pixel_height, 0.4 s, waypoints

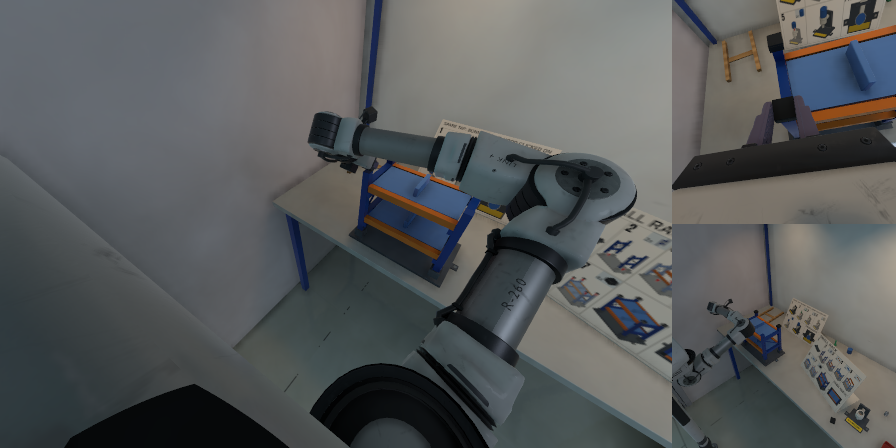R 92 330 560, 49 63 61, 78 -1 -62, 28. Base. Head 32 46. Camera 641, 0 72 70, 100 0 0

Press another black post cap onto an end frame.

R368161311500500500473 B500500500
